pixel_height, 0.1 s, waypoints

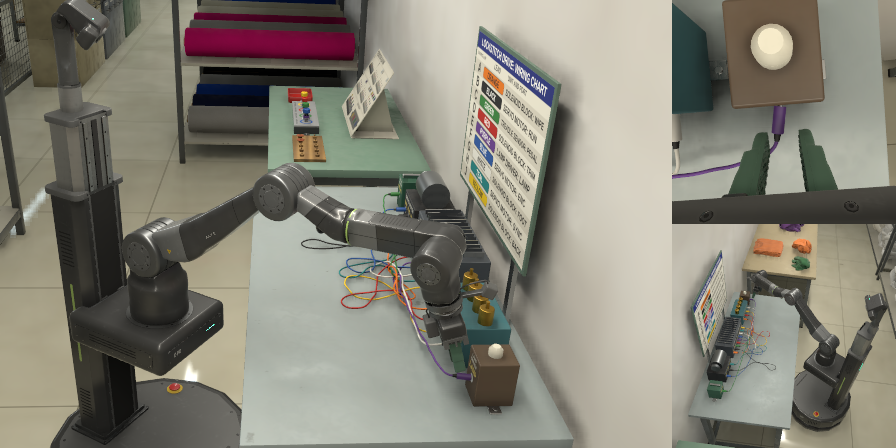R 275 833 1146, 29 96 2, 8 0 -100, 25. Base. Camera 921, 2 43 90, 100 -5 0

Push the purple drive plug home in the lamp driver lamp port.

R458363079500500500505 B500500500
